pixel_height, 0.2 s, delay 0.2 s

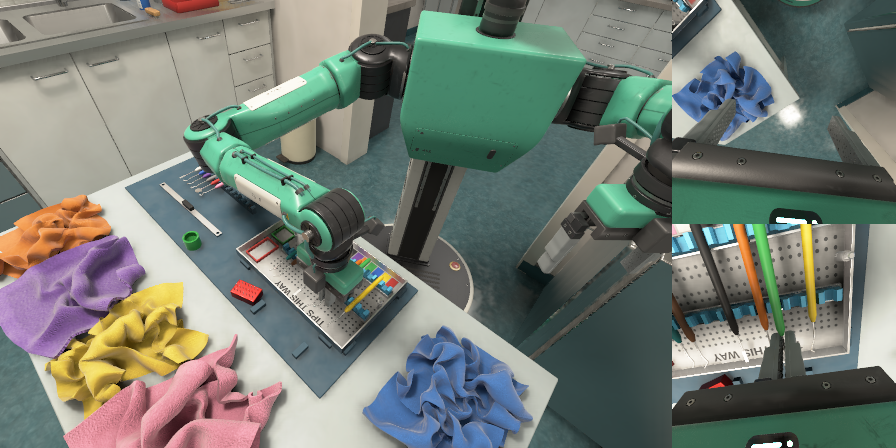R 11 546 324, 0 100 0, 73 0 -69, 4. L 363 347 269, 1 100 0, 100 -1 3, 110. Base. Camera 598, 4 73 68, 100 -5 0

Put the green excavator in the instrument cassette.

R326297046500500500501 L590262251 B500500500
